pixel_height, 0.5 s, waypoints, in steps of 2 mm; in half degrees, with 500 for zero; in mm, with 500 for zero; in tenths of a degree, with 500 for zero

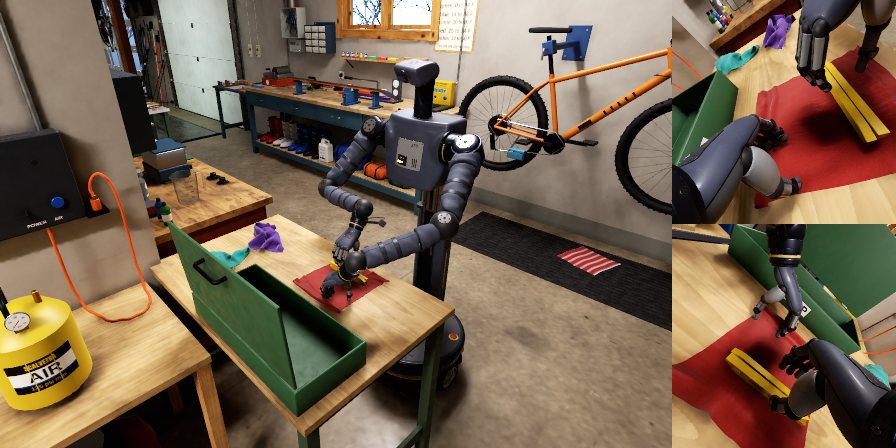R 30 868 1326, -4 100 -5, -64 -6 -77, 41, tips 15 19 125, 21 75 126, 3 75 126, -13 75 122, -28 77 109. L -7 907 1179, 12 99 9, 81 -5 -58, 59, tips 15 -10 124, 21 -83 125, 4 -84 126, -13 -84 122, -28 -87 110. Base. Camera 926, -1 46 89, 100 2 0

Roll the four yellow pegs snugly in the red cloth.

R347254037499497497501t500500500i500500500m500500500r500500500l500499500 L340295007500500499502t500500500i500501500m500497500r500500500l500501500 B500500500
